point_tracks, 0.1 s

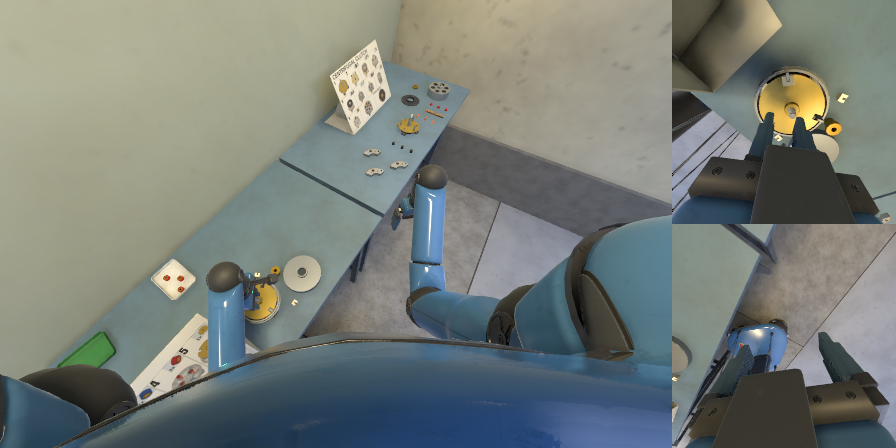R 246 -3 832, 0 50 86, 99 -14 8, 94. L -252 236 761, 1 50 86, -12 -86 50, 29. Base. Camera 895, 0 -51 -86
0: (418.4, 201.4, 0.728)
1: (391.7, 224.5, 0.827)
2: (424.2, 219.7, 0.837)
10: (240.0, 289.0, 0.658)
11: (253.7, 291.8, 0.774)
12: (253.0, 307.9, 0.749)
base: (0.000, 0.000, 0.000)

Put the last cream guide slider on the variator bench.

0: (418.4, 201.4, 0.729)
1: (391.6, 224.5, 0.828)
2: (424.2, 219.7, 0.837)
10: (228.0, 293.6, 0.671)
11: (240.8, 296.1, 0.786)
12: (243.9, 310.9, 0.763)
